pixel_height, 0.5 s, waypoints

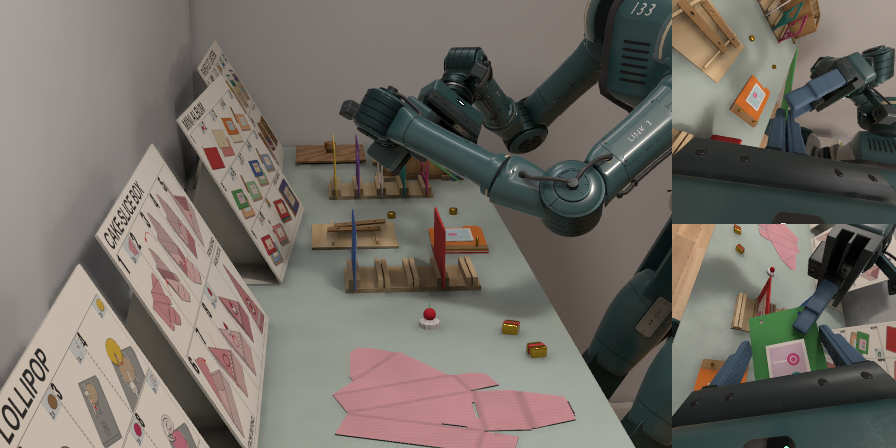R 154 423 1785, -32 59 -74, -75 -64 -19, 93. L 132 411 1756, 36 46 81, 62 -76 16, 1. Base. Camera 597, 0 29 96, 100 2 0

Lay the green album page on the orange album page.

R434154174499501501497 L419150190500500500525 B500500500
